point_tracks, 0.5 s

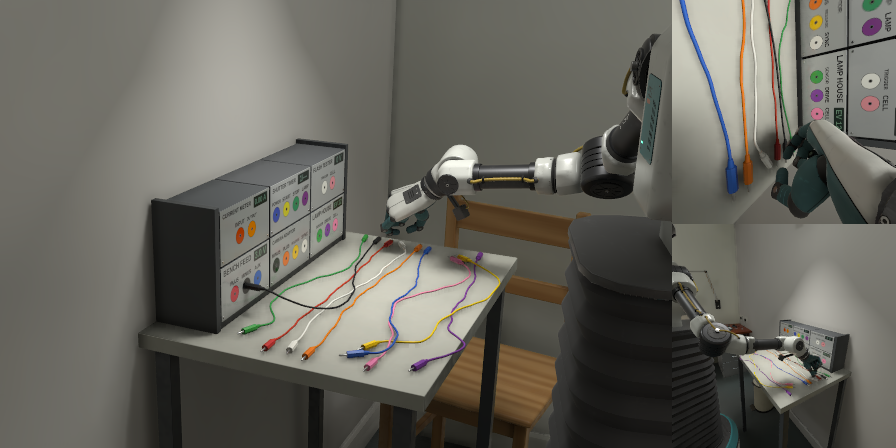R 148 20 1902, -3 59 81, -98 14 -14, 5, tips 18 33 106, 18 62 108, 6 43 74, -10 40 66, -21 39 59. Base. Camera 621, 2 -95 -30
0: (406.8, 199.1, 1.805)
1: (406.7, 231.2, 1.904)
2: (396.0, 232.8, 1.900)
3: (0.018, 0.033, 0.106)
4: (0.018, 0.062, 0.108)
5: (0.006, 0.043, 0.074)
6: (-0.010, 0.040, 0.066)
7: (-0.021, 0.039, 0.059)
base: (0.000, 0.000, 0.000)

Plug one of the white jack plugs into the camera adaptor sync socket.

0: (406.8, 205.0, 1.808)
1: (406.9, 236.5, 1.908)
2: (396.2, 238.2, 1.904)
